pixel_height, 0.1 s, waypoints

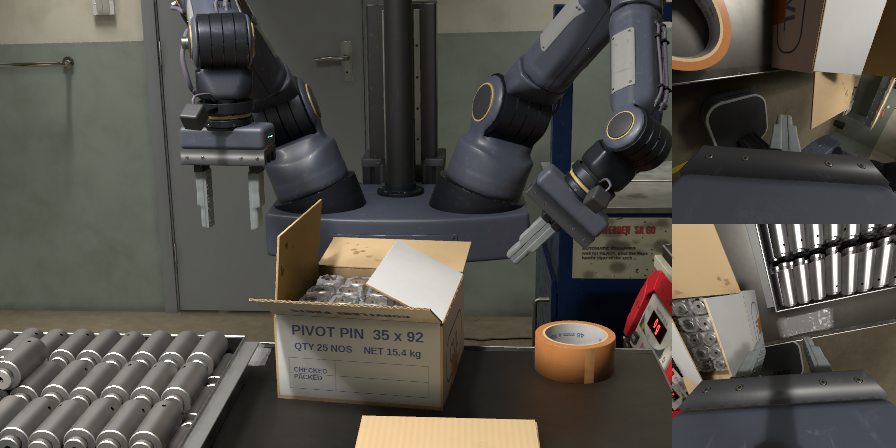R -143 300 1213, 0 100 1, -97 0 24, 55. L 241 387 1311, -67 73 17, -70 -69 18, 0. Camera 508, -1 25 97, 100 3 0

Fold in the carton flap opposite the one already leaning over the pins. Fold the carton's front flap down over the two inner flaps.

R232224201500500500500 L516257114501500503500
